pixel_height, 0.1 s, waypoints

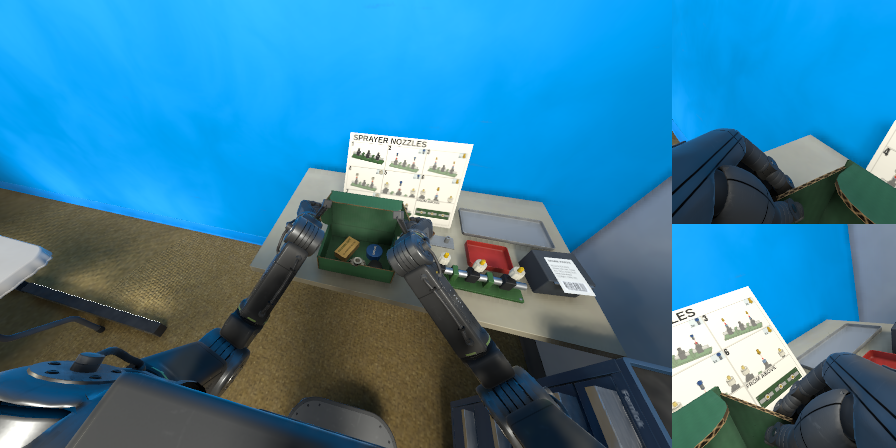R 201 461 437, -22 55 81, 96 -2 27, 0, tips 13 36 104, 17 45 106, 3 45 105, -10 46 101, -24 41 92. L -39 461 492, 55 55 63, 74 1 -67, 0, tips 14 -35 104, 17 -45 105, 3 -45 104, -10 -44 101, -23 -42 92. Base. Camera 635, 0 73 68, 100 0 0

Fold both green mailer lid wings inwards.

R405221174500500500500t504529484i498481491m502491495r500498499l500501500 L322207175500501500500t503472484i500517492m501508496r500500499l500500500 B500500500
